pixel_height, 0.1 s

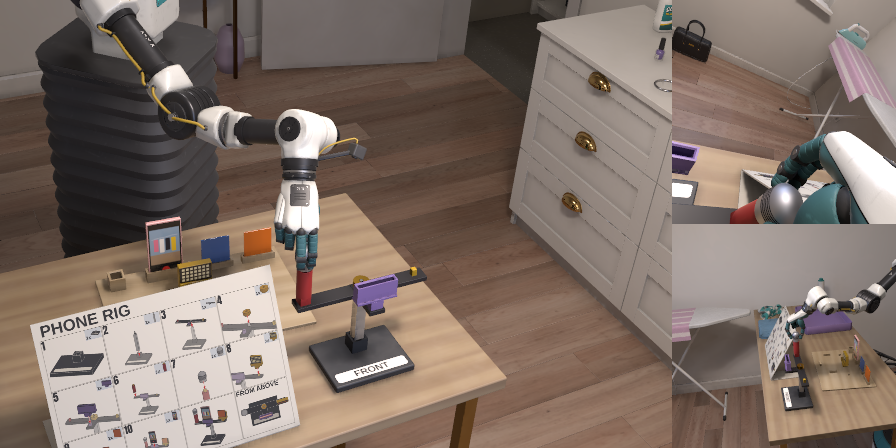R 4 1097 1439, 1 100 0, 2 0 -100, 29, tips 16 24 125, 24 67 125, 6 68 126, -10 42 56, -22 41 51. Base. Camera 1373, 3 58 81, 100 -5 0

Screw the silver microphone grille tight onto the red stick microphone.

R304255276499539500485t500514497i499493499m500493498r500502499l500500500 B500500500
